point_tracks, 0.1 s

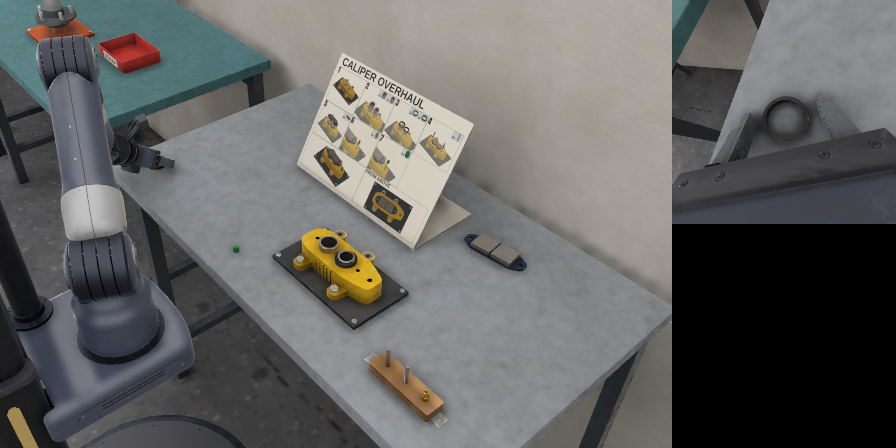R -456 -165 1789, 32 5 95, 91 28 -32, 73. Base. Camera 1043, 0 -76 -64
0: (127.5, 151.3, 1.675)
1: (140.7, 153.6, 1.804)
2: (170.8, 162.8, 1.774)
base: (0.000, 0.000, 0.000)

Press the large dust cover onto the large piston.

0: (127.4, 151.3, 1.675)
1: (145.8, 155.1, 1.799)
2: (165.4, 161.1, 1.780)
